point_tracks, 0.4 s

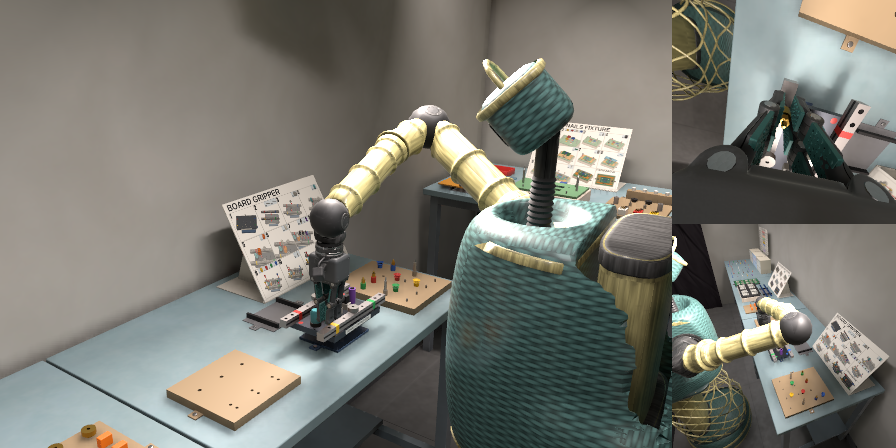R -16 206 1513, -1 95 32, -81 -19 55, 11. Base. Camera 783, 0 -95 -32
0: (328.3, 263.6, 1.475)
1: (333.5, 313.3, 1.504)
2: (322.8, 309.8, 1.521)
base: (0.000, 0.000, 0.000)

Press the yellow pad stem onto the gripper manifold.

0: (328.3, 266.4, 1.477)
1: (331.6, 315.4, 1.509)
2: (324.6, 313.0, 1.520)
